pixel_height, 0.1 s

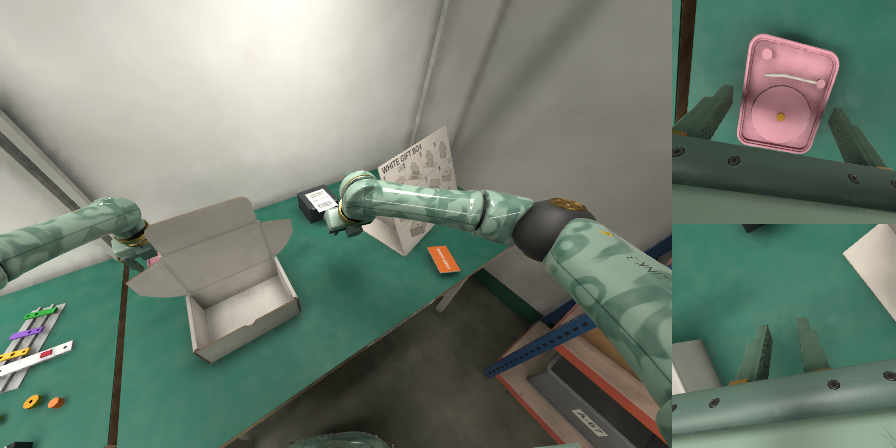R 16 443 430, -16 89 43, 94 1 34, 28. L -507 533 395, -11 98 15, 82 0 58, 101. Base. Camera 586, 0 70 71, 100 0 0

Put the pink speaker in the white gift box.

R341228143 L165261037500500500496 B500500500
